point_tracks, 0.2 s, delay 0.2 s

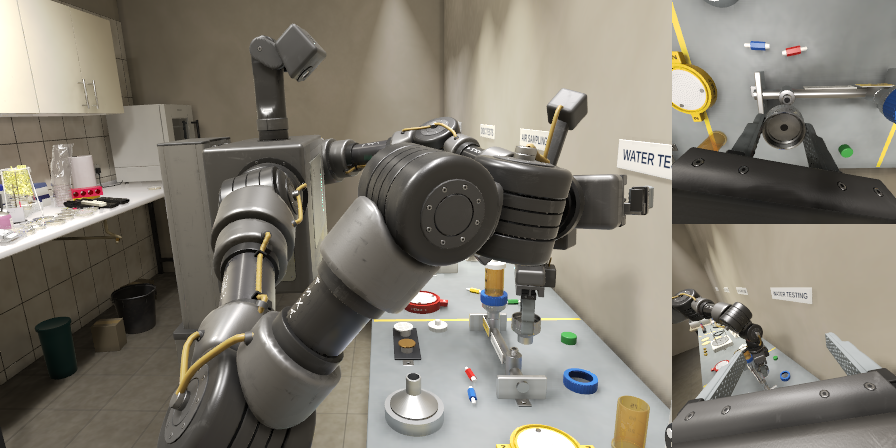R 273 -31 504, 66 -9 75, 75 4 -66, 110. L 368 187 868, 6 97 23, 34 -24 91, 52. Base. Camera 541, -6 -97 -23
0: (545.8, 201.1, 0.414)
1: (519.7, 195.5, 0.547)
2: (649.2, 195.4, 0.461)
10: (528.3, 260.8, 0.840)
11: (524.7, 312.0, 0.901)
12: (526.5, 328.3, 0.835)
base: (0.000, 0.000, 0.000)

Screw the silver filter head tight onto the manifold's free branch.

0: (545.3, 200.7, 0.415)
1: (519.3, 195.3, 0.547)
2: (648.7, 195.1, 0.461)
10: (517.2, 271.4, 0.853)
11: (514.5, 322.4, 0.909)
12: (515.3, 336.8, 0.852)
